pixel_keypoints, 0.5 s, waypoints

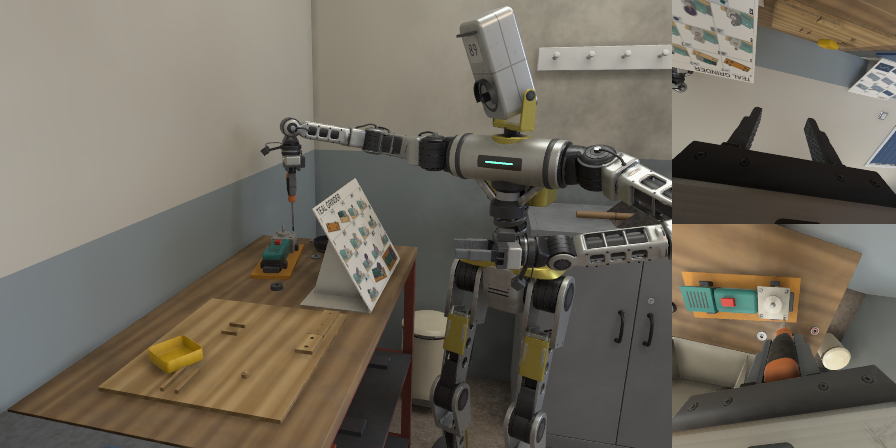R -148 -113 1783, 0 97 26, -20 -25 95, 29. L 270 54 1163, -99 -4 16, -16 27 -95, 60. Base. Camera 584, -1 -96 -27

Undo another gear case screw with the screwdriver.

R454395499453449510457447490 L678539500 B500500500
